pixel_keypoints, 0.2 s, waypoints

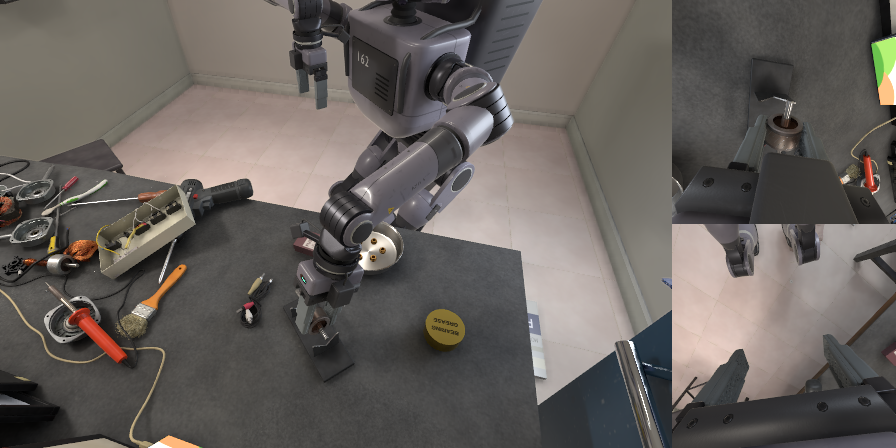R -62 -337 880, 2 69 72, 48 63 -61, 94. L -34 163 578, -24 81 53, -83 12 -55, 43. Camera 610, -2 -69 -72

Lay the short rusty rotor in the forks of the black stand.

R472234500 L498576539468656540494644529
